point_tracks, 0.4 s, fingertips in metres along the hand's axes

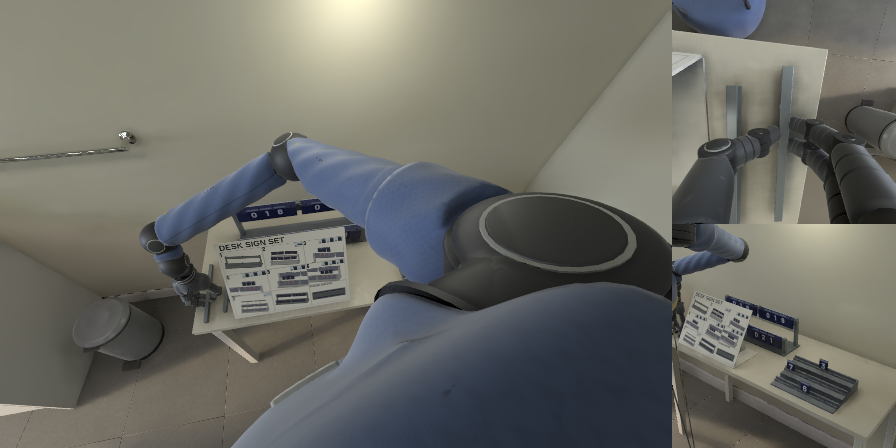R -479 277 963, -3 62 78, -98 14 -15, 6, tips 0 -15 175, 15 13 178, -15 13 178. Base. Head -41 52. Camera 953, 0 -61 -79
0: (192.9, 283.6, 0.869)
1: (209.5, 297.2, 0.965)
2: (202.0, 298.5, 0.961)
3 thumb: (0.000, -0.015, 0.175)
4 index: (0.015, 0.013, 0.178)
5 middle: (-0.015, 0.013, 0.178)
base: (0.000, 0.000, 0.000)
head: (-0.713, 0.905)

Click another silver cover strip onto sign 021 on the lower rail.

0: (188.7, 269.9, 0.841)
1: (205.5, 285.4, 0.936)
2: (199.6, 286.5, 0.933)
3 thumb: (0.000, 0.016, 0.157)
4 index: (0.015, -0.012, 0.165)
5 middle: (-0.015, -0.014, 0.165)
head: (-0.710, 0.905)
